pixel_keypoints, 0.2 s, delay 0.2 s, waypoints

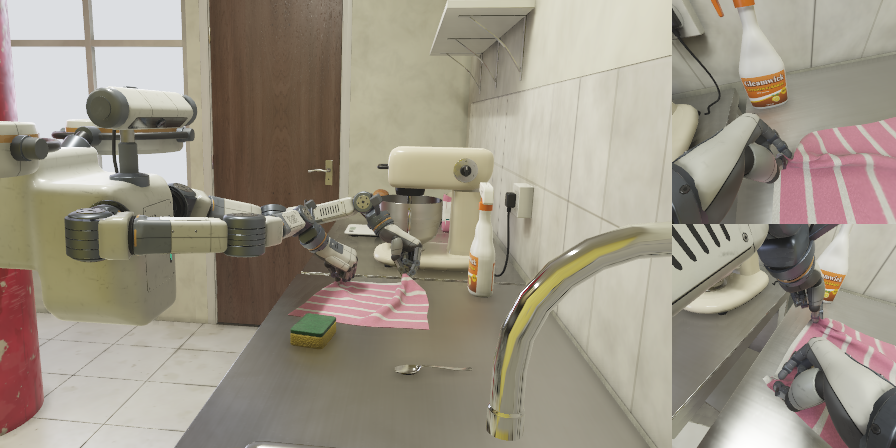R 15 141 1416, 0 79 62, 100 4 -6, 0, tips 17 37 122, 17 56 123, 7 44 66, -10 41 59, -21 41 53. L 178 130 1365, -3 95 -30, -100 -3 -1, 0, tips 7 -45 121, 18 -50 123, 7 -45 63, -10 -43 56, -22 -42 51. Camera 1333, 2 -98 -19

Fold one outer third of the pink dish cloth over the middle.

R507528500503580500511581500t499507499i500494499m500500500r500500500l500500499 L569508499565576500573576500t511479489i504522487m500500500r499501501l500500500
